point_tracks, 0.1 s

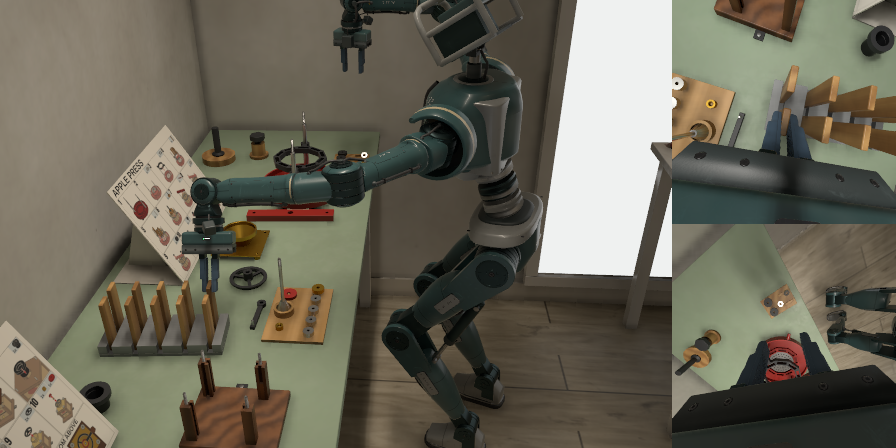R 54 -494 2108, 4 86 51, 91 19 -38, 44. L -277 137 1462, 1 100 4, -100 1 3, 10. Base. Camera 973, -4 -86 -51
0: (351.2, 29.3, 2.046)
1: (342.9, 66.4, 2.120)
2: (361.4, 68.3, 2.096)
10: (207.9, 230.9, 1.457)
11: (202.4, 285.4, 1.462)
12: (215.7, 285.3, 1.461)
base: (0.000, 0.000, 0.000)

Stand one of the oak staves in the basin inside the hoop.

10: (207.7, 229.4, 1.455)
11: (204.3, 283.9, 1.460)
12: (213.3, 283.9, 1.459)
